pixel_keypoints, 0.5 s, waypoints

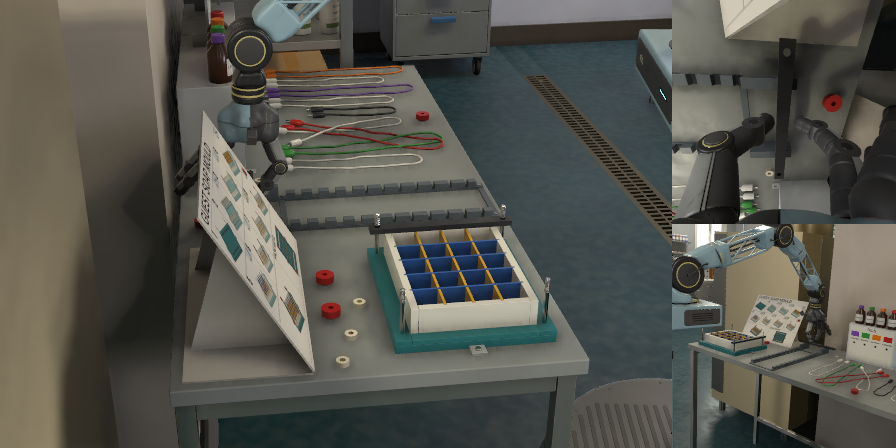R -166 -67 1914, -4 90 44, -99 1 -10, 25, tips 0 -25 176, 30 124 157, 0 24 178, -30 124 157. Base. Camera 1736, -2 -90 -44

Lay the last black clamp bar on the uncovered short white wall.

R413373504423461504402461504t500501500i500500500m500500500r500499501 B500500500
